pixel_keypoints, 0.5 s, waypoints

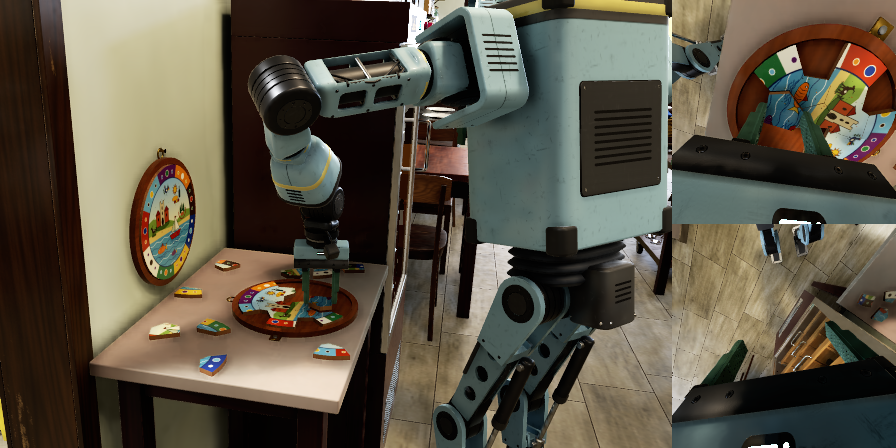R 360 -215 1538, -4 95 30, -85 13 -52, 110. L -33 154 1288, -3 95 30, -100 -2 -3, 47. Base. Camera 569, 4 -95 -30

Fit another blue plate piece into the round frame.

L486532503470611503498612503 B500500500
